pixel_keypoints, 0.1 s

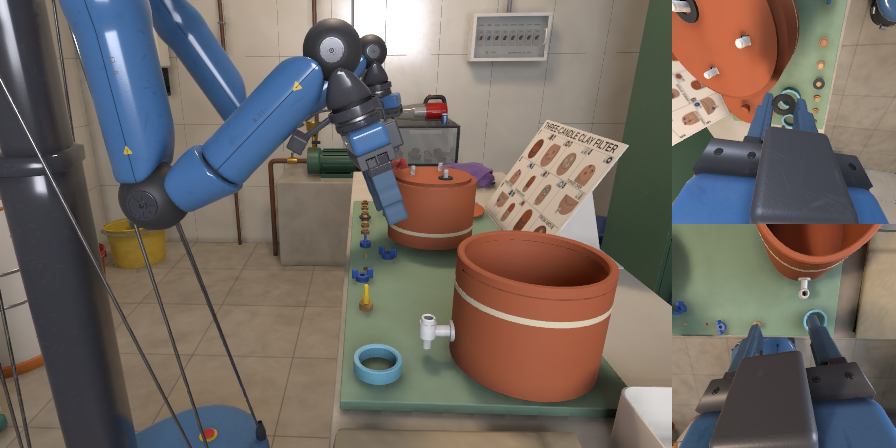R 76 -25 656, 36 88 32, 13 29 -95, 62. L 126 -188 1126, 21 91 35, -93 8 36, 31. Base. Camera 1223, -1 -94 -33

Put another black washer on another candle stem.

R524355500546463500560485500 L564307487560383485578381488 B500500500
